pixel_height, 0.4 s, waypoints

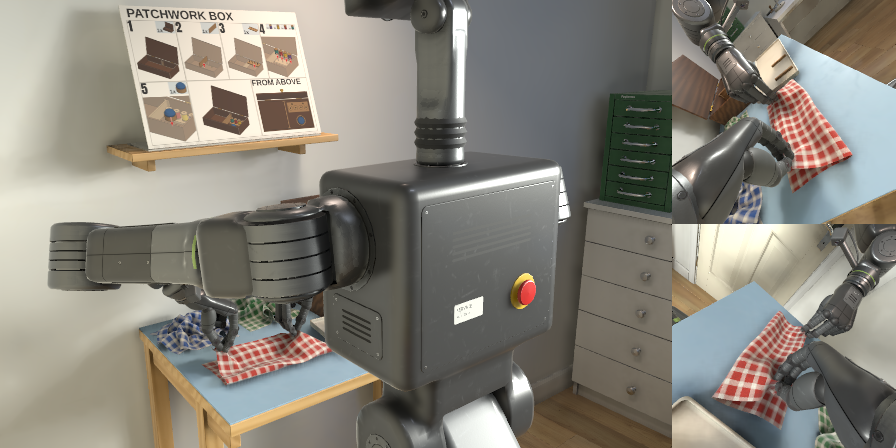R -98 558 1213, -2 100 3, -81 0 -59, 0, tips 16 45 122, 24 57 125, 6 49 122, -10 43 56, -22 41 51. L -247 557 1127, -2 100 3, -81 0 -58, 0, tips 16 -46 121, 23 -53 124, 6 -53 124, -10 -43 56, -22 -42 51. Base. Camera 604, 0 26 97, 100 2 0

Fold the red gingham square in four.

R292328039498500499501t500510496i498492497m500499499r500500500l500500500 L218347037497500498500t502492497i499505498m500505497r500500500l501501500 B500500500
